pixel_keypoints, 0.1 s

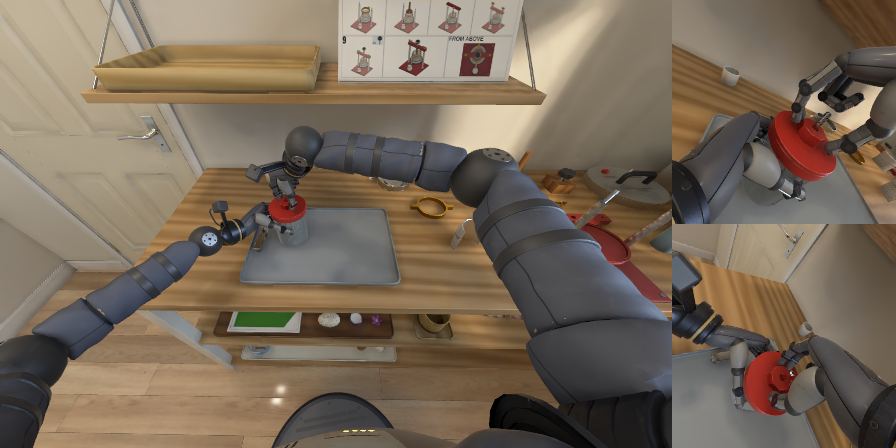R -136 -64 613, 1 69 73, -63 -56 53, 42, tips 15 18 124, 24 75 126, 6 75 125, -10 41 66, -21 39 59. L -140 -18 664, 93 13 35, 15 72 -68, 89, tips 14 7 124, 21 -97 126, 4 -97 126, -12 -96 123, -28 -93 108. Camera 554, 0 -69 -72

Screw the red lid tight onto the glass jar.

R441407505455472509444458499t500504500i500494500m500495500r500500500l500500500 L409480501452507508452473493t499469503i500515502m500516499r501506501
